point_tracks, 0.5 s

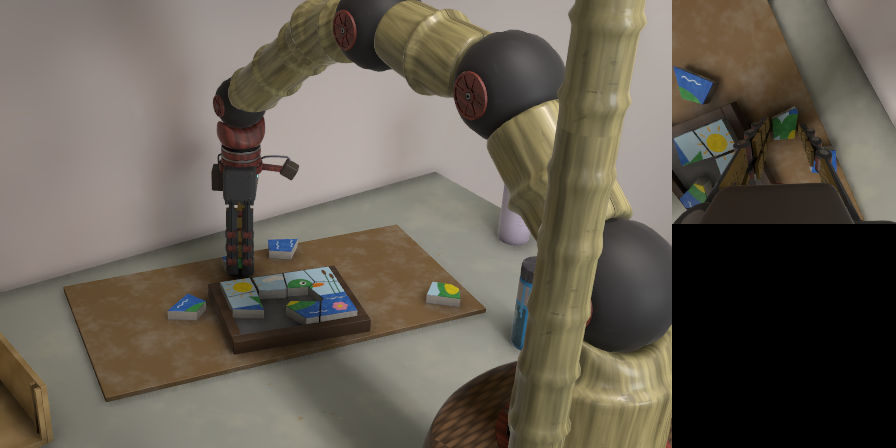R -161 52 1615, -4 88 47, -1 -47 88, 46. Camera 851, 4 -88 -47
0: (240.2, 190.8, 1.558)
1: (239.0, 263.7, 1.586)
2: (242.0, 244.1, 1.644)

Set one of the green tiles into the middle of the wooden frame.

0: (240.3, 190.8, 1.558)
1: (239.3, 261.8, 1.592)
2: (241.7, 246.0, 1.639)
